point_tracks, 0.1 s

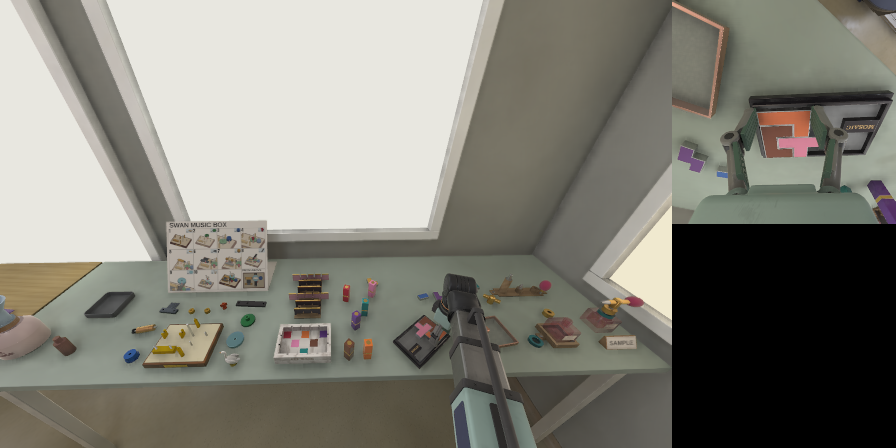R 352 376 757, 0 86 51, -81 30 -51, 65. Base. Camera 740, 0 -86 -51
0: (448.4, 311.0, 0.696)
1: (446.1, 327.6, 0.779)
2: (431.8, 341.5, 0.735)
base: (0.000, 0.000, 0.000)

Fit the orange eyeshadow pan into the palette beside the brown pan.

0: (448.3, 311.0, 0.696)
1: (447.3, 326.5, 0.782)
2: (430.5, 342.9, 0.732)
